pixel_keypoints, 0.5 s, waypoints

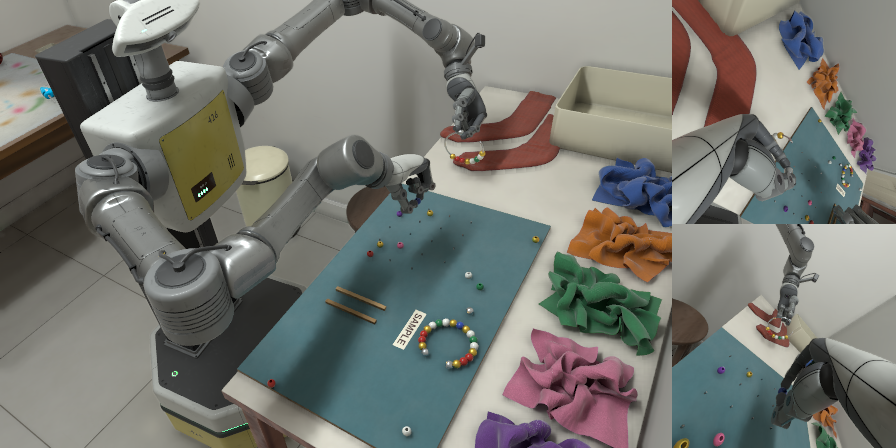R 165 -44 1065, 43 68 59, 62 -70 36, 0, tips 18 40 122, 19 63 123, 7 48 68, -11 47 60. L 281 -211 1195, -42 74 -52, -67 -64 -37, 1, tips 17 -39 134, 17 -63 135, 7 -49 68, -11 -47 60. Camera 786, -11 -75 -65

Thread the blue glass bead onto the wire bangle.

R587345562611414551617404548t499507497i501494497m500500500r500500500 L638310500621355501625362499t508485495i503517493m500500500r500500500
